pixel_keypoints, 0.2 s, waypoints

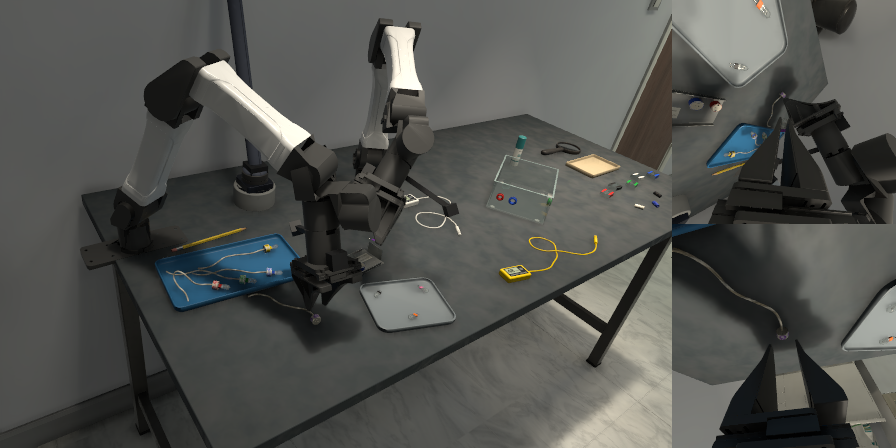R -35 136 881, 7 96 26, 84 -20 50, 30. L 83 27 918, -50 85 -15, -9 -23 -97, 8. Camera 634, 12 -84 -54

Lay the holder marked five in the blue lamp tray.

R475520503467622502492612499 L574434505540509501540514492
